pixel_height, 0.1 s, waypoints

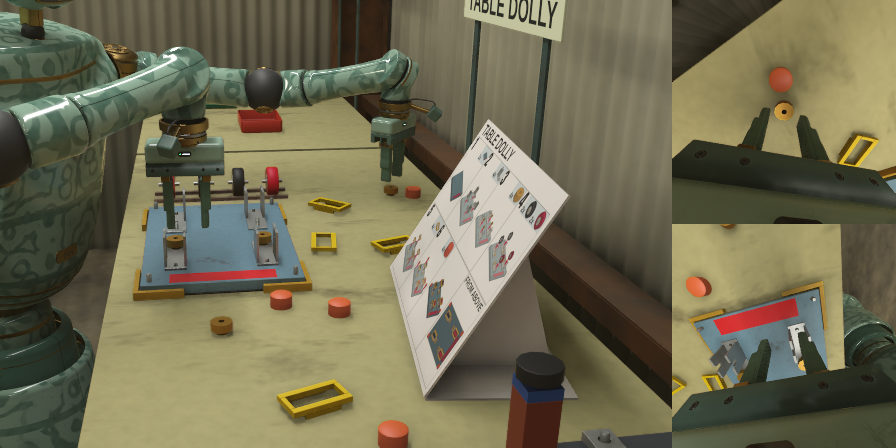R -214 391 1133, 0 100 1, -99 0 -15, 39. L 125 447 1616, 0 100 0, -52 0 -85, 39. Base. Camera 495, 1 33 94, 100 -2 0

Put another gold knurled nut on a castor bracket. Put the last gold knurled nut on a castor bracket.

R195236094500500500500 L391172047500499500500 B500500500
